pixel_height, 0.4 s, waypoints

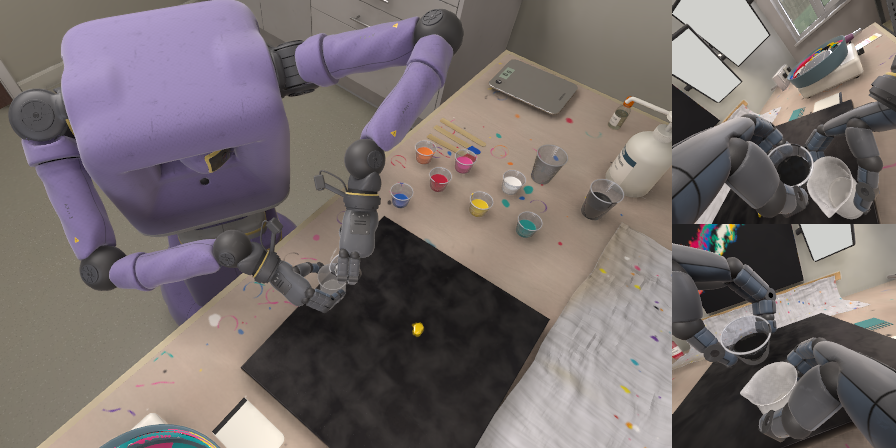R -7 810 442, 78 53 33, 39 1 -92, 49, tips 17 7 106, 26 71 106, 7 71 106. L 25 740 435, -4 98 -19, 5 19 98, 40, tips 17 -8 105, 26 -64 107, 7 -64 107. Camera 889, 0 81 59, 100 -1 0

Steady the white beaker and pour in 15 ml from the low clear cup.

R329282078500500500485t502505500i500497500m500498500 L343267148489500469485t501495500i500503499m500502499
